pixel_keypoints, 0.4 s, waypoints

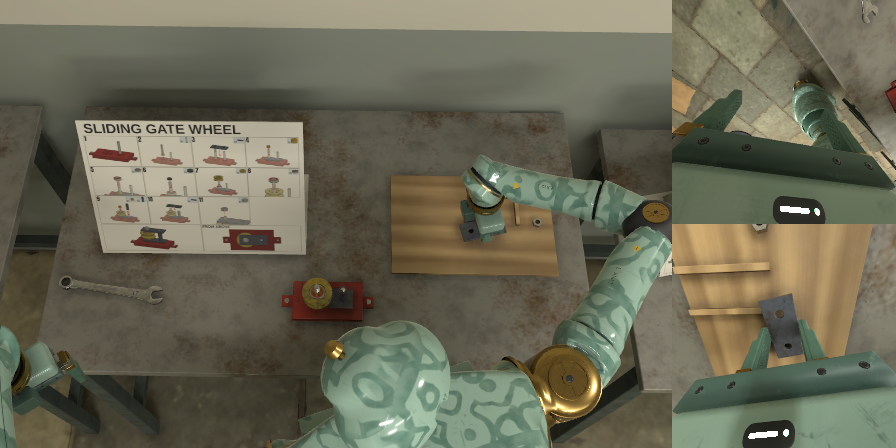R 303 5 1501, 15 41 90, 17 89 -43, 39. L -438 255 1081, 0 44 90, 84 -48 24, 110. Base. Camera 2222, 0 -44 -90

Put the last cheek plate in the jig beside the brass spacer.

R633451447630486446634499457 L174723500 B500500501
